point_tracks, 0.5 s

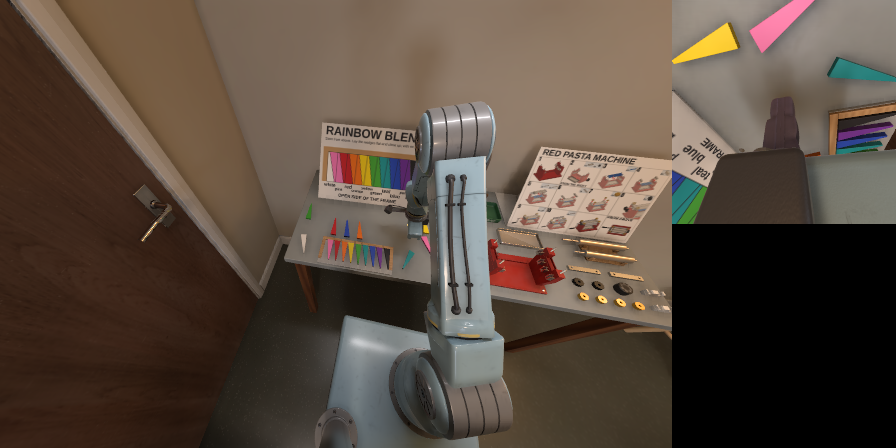R 277 25 818, 12 61 78, -22 78 -58, 0. Camera 724, 0 -60 -80
0: (416.2, 208.1, 0.724)
1: (410.9, 227.7, 0.823)
2: (410.8, 232.1, 0.812)

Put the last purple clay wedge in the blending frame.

0: (428.2, 189.9, 0.790)
1: (419.3, 206.3, 0.900)
2: (423.8, 208.9, 0.892)
